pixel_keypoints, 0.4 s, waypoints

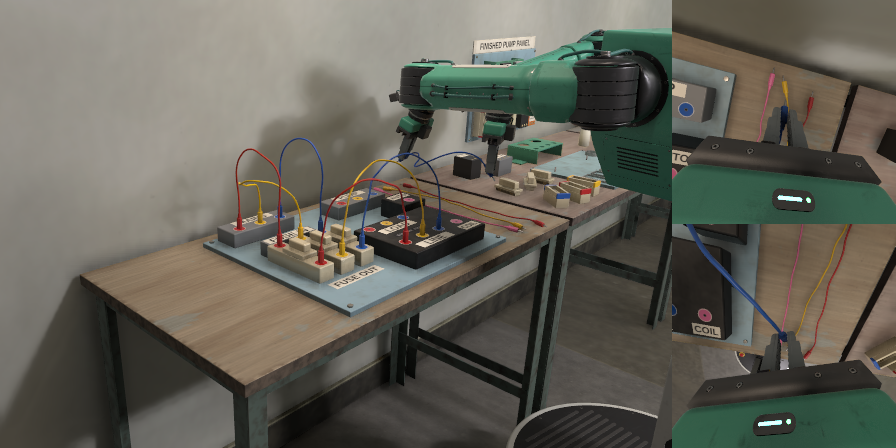R 394 -145 1630, -6 93 35, 40 -30 87, 11. L 198 -203 1868, -29 79 54, 64 -26 72, 11. Base. Camera 558, 2 -94 -34

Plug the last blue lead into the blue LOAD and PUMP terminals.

R642337473623405479624402474 L564333471562395459559397461
